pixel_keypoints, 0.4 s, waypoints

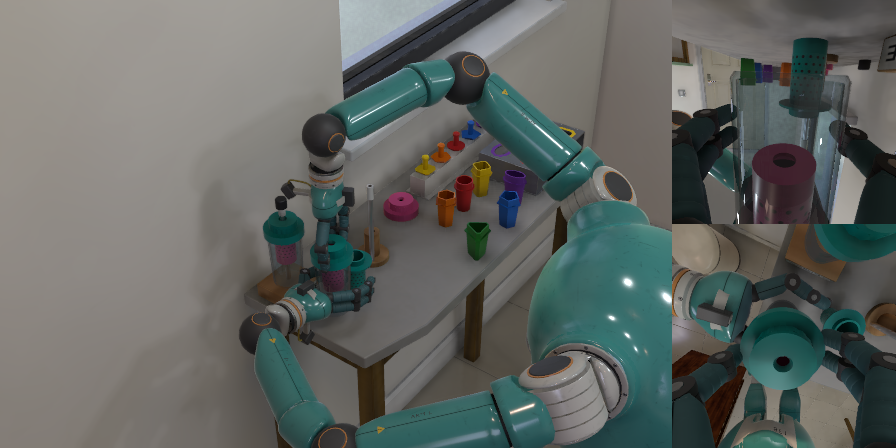R -8 45 1638, 5 81 58, 24 -57 78, 68, tips 0 -45 145, 12 41 147, -12 41 147. L 19 99 1707, 63 -37 68, -78 -34 53, 86, tips 0 52 146, 12 -50 147, -12 -51 147. Base. Camera 1972, -5 -81 -59

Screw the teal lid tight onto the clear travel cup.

R491453500506550506482521495t500537491i500470494m500469493 L476613509494546504540578503t500500500i500500500m500500500 B500500500
